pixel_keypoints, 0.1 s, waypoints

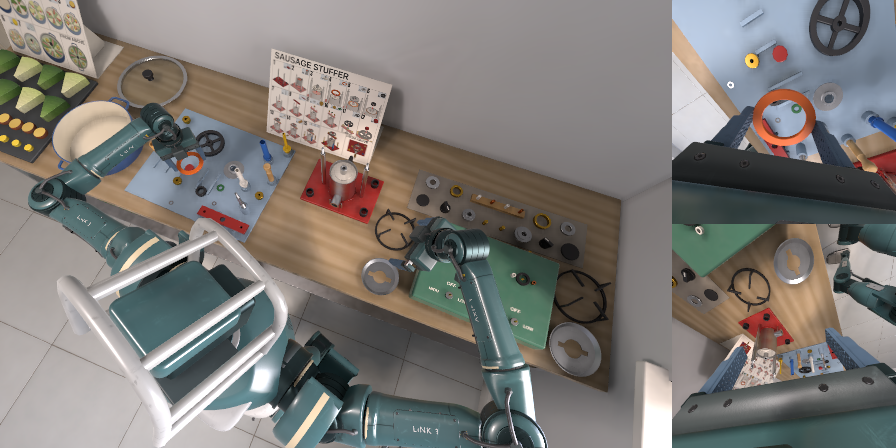R 176 45 794, -29 2 96, -61 76 -20, 110. L -468 -199 1046, -3 36 93, 89 -42 19, 82. Base. Camera 1081, 2 -36 -93

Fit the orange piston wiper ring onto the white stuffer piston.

R600528501 L346369490375396489347411493 B500500500
